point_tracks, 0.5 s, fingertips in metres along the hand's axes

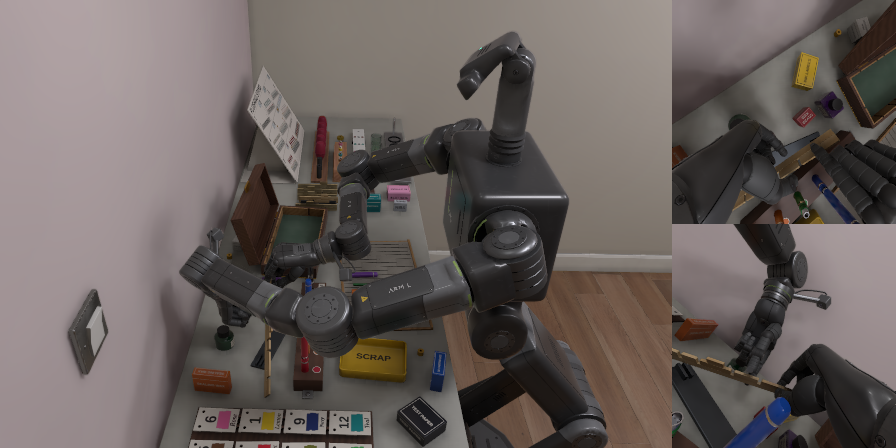R -152 144 1342, -55 70 46, -83 -37 -42, 0, tips 15 40 124, 16 54 125, 7 45 63, -10 43 56, -22 42 51. L -164 188 1310, 82 31 48, 58 -49 -65, 18, tips 15 -24 124, 15 -70 125, 7 -43 73, -10 -41 64, -22 -39 58. Base. Camera 980, 2 -83 -56
0: (296.2, 249.7, 1.287)
1: (273.4, 286.2, 1.347)
2: (265.9, 283.3, 1.338)
3 thumb: (0.015, 0.040, 0.124)
4 index: (0.016, 0.054, 0.125)
5 middle: (0.007, 0.045, 0.063)
6 ring: (-0.010, 0.043, 0.056)
7 little: (-0.022, 0.042, 0.051)
10: (214.1, 292.4, 1.252)
11: (266.7, 302.6, 1.298)
12: (258.5, 309.3, 1.322)
13 thumb: (0.015, -0.024, 0.124)
14 index: (0.015, -0.070, 0.125)
15 middle: (0.007, -0.043, 0.073)
16 ring: (-0.010, -0.041, 0.064)
17 little: (-0.022, -0.039, 0.058)
base: (0.000, 0.000, 0.000)

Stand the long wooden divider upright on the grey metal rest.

0: (296.2, 249.7, 1.287)
1: (273.5, 286.2, 1.347)
2: (265.7, 283.3, 1.338)
3 thumb: (0.017, 0.055, 0.118)
4 index: (0.019, 0.039, 0.119)
5 middle: (0.007, 0.045, 0.062)
6 ring: (-0.010, 0.044, 0.055)
7 little: (-0.022, 0.042, 0.050)
10: (207.1, 284.2, 1.232)
11: (260.7, 295.2, 1.278)
12: (252.2, 302.1, 1.303)
13 thumb: (0.015, -0.023, 0.124)
14 index: (0.015, -0.071, 0.125)
15 middle: (0.007, -0.043, 0.074)
16 ring: (-0.010, -0.040, 0.066)
17 little: (-0.022, -0.040, 0.059)
